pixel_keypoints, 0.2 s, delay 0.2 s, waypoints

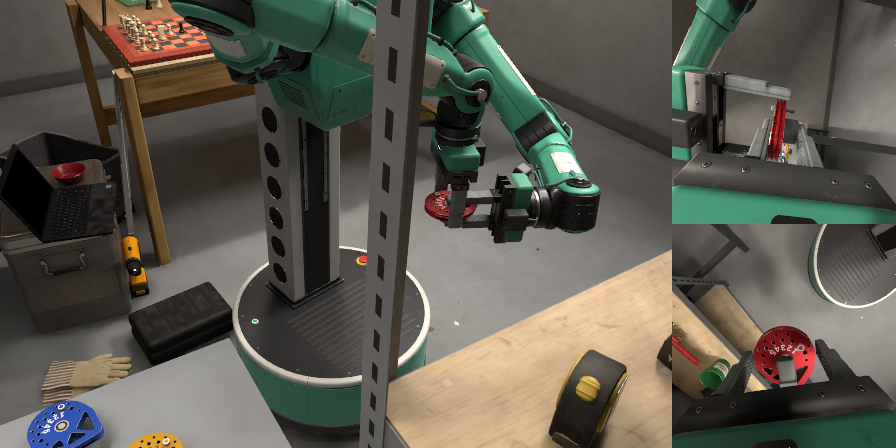R 184 -32 975, 0 82 57, -9 -57 82, 83. L 193 -22 983, -100 4 -4, 0 82 58, 32. Camera 666, 0 -82 -58

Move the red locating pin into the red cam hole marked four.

R618371499619498495602443504 L685475500614486491615472510
